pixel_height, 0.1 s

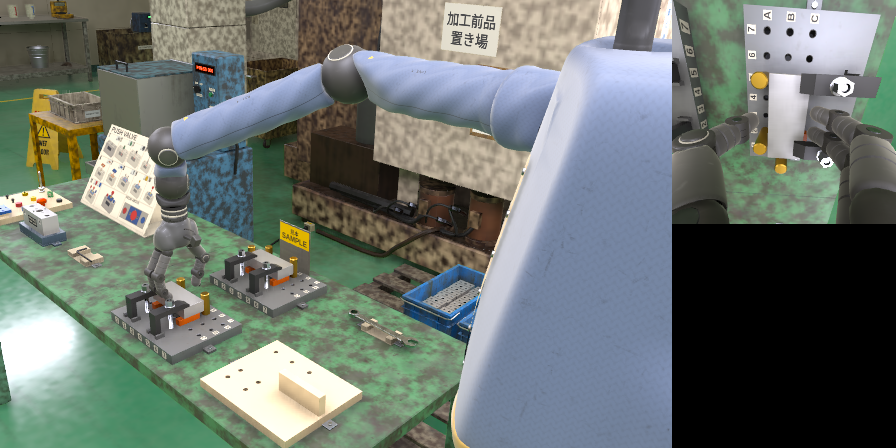R -353 749 1392, 1 100 1, -69 1 -73, 66, tips 0 -45 176, 15 44 178, -15 44 178. Base. Camera 825, 1 38 92, 100 -4 0

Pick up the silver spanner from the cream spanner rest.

R194277099500500500479t500512500i500488500m500488500 B500500500
